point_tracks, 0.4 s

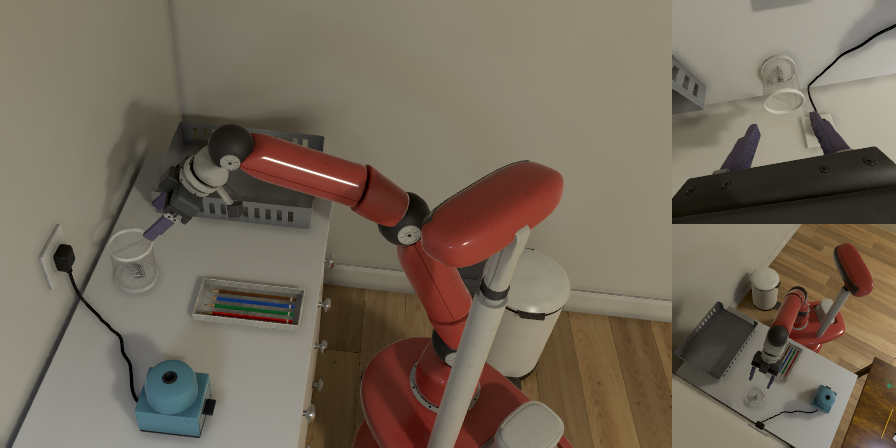R -325 -11 1235, -69 51 51, 0 71 -71, 70. Camera 1042, 6 -71 -70
0: (193.6, 180.8, 1.174)
1: (159.4, 200.0, 1.267)
2: (150.0, 234.8, 1.203)

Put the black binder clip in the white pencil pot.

done
